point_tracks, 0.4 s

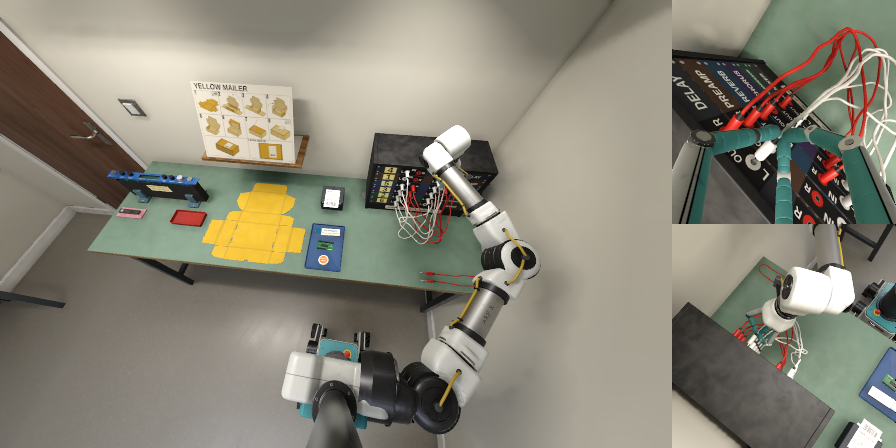R 449 -165 940, 33 28 90, -94 21 28, 1, tips 0 -11 200, 2 3 200, -5 3 202. Base. Camera 1857, 0 -50 -86
0: (445.3, 169.6, 0.832)
1: (444.6, 183.1, 0.938)
2: (439.4, 184.4, 0.943)
3: (0.000, -0.011, 0.200)
4: (0.002, 0.003, 0.200)
5: (-0.005, 0.003, 0.202)
base: (0.000, 0.000, 0.000)

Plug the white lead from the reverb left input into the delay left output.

0: (447.6, 182.0, 0.830)
1: (448.6, 181.8, 0.936)
2: (435.7, 184.4, 0.952)
3: (0.000, 0.011, 0.191)
4: (-0.024, -0.014, 0.185)
5: (0.026, -0.015, 0.185)
